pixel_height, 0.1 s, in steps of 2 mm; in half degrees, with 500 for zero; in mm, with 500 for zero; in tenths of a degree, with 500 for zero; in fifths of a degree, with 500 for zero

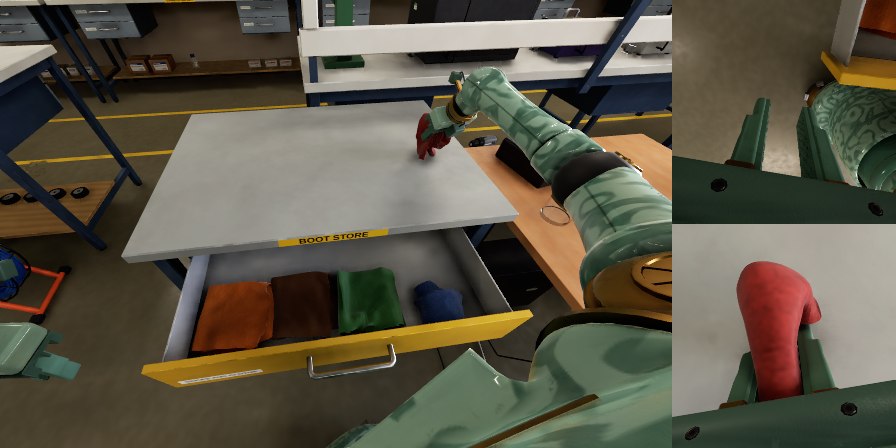R 272 389 683, -20 82 54, 94 0 35, 21. L -393 405 82, 0 100 1, 100 0 2, 24. Base. Head -31 49. Camera 1259, 0 75 66, 100 0 0

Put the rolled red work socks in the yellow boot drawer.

R431132443500500500496 L054370427 B500500500
